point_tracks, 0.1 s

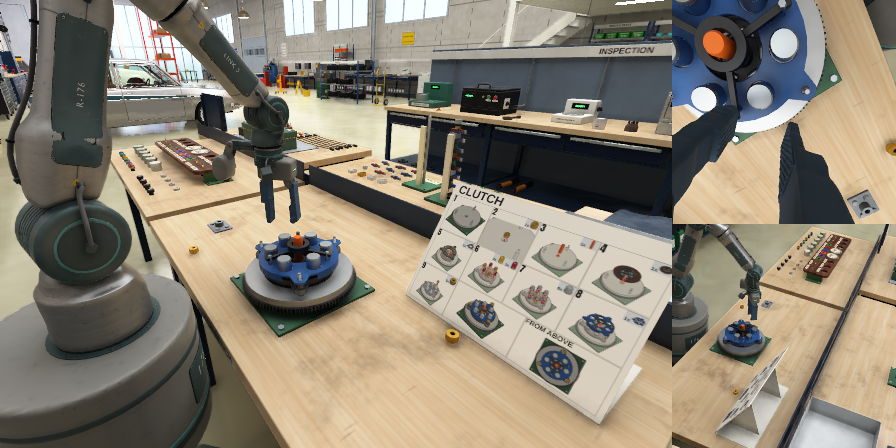R -157 -19 867, -2 91 42, -98 -11 19, 48. Base. Camera 494, -1 -91 -42
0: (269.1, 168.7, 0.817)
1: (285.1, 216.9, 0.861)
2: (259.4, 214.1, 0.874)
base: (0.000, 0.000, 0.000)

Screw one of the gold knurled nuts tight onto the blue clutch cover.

0: (265.0, 176.2, 0.855)
1: (279.2, 220.7, 0.907)
2: (255.5, 220.8, 0.902)
